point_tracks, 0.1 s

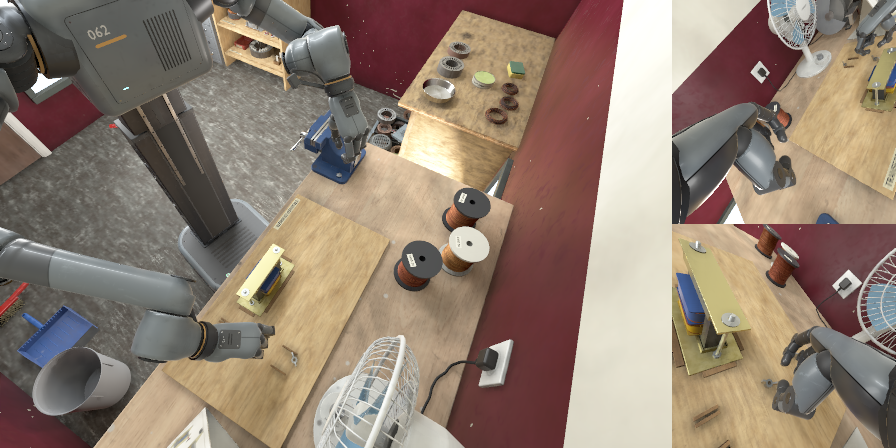R -187 260 690, -3 50 86, 100 -5 7, 10, tips 17 28 107, 26 65 109, 6 44 75, -13 40 67. L 17 -171 752, -5 51 86, -52 -75 41, 9, tips 17 -28 108, 26 -65 109, 6 -43 74, -13 -40 67. Camera 790, 5 -51 -86
0: (237.5, 329.2, 0.587)
1: (243.6, 341.2, 0.689)
2: (257.4, 340.1, 0.691)
3: (0.017, 0.028, 0.107)
4: (0.026, 0.065, 0.109)
5: (0.006, 0.044, 0.075)
6: (-0.013, 0.040, 0.067)
10: (346.3, 111.4, 0.649)
11: (339.1, 148.0, 0.759)
12: (345.5, 156.1, 0.746)
13: (0.017, -0.028, 0.108)
14: (0.026, -0.065, 0.109)
15: (0.006, -0.043, 0.074)
16: (-0.013, -0.040, 0.067)

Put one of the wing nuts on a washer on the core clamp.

0: (237.6, 329.7, 0.590)
1: (243.8, 341.6, 0.692)
2: (257.3, 340.6, 0.694)
10: (346.3, 111.4, 0.649)
11: (339.1, 148.1, 0.758)
12: (345.5, 156.1, 0.746)
14: (0.025, -0.064, 0.109)
16: (-0.013, -0.040, 0.066)
